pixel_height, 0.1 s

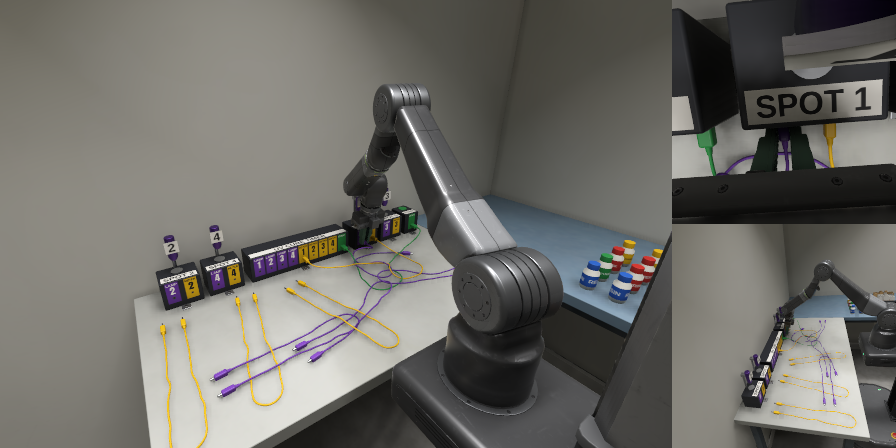R 94 541 1080, -11 98 17, 85 0 53, 12. Base. Camera 585, -1 40 91, 100 2 0

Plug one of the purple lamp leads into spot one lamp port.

R363239044500500500515 B500500500
